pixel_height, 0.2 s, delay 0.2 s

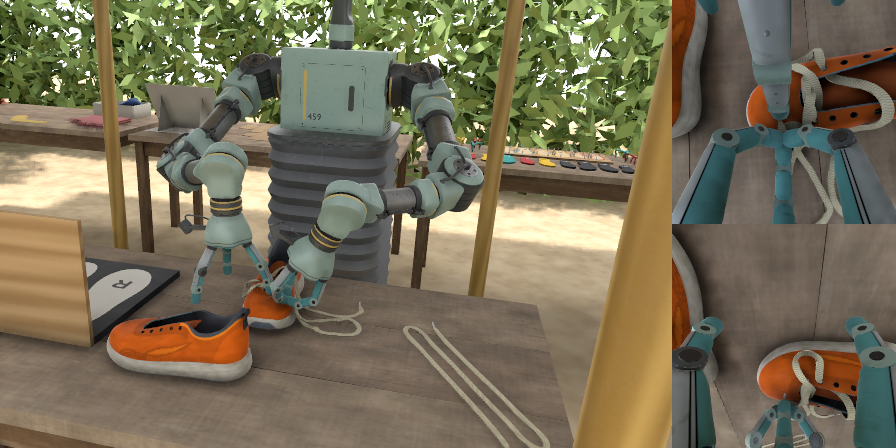R -187 469 993, 5 100 -1, 69 -2 72, 142, tips 0 -82 146, 71 41 146, -70 41 147. L -78 488 968, -45 88 13, -17 -23 96, 0, tips 0 6 134, 6 -5 134, -5 -3 133. Base. Camera 535, 1 32 95, 100 -5 0

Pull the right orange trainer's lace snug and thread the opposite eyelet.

R231285061500500500500t500500500i500500500m500500500 L284300046500500500500t500493495i492505494m506505495 B500500500
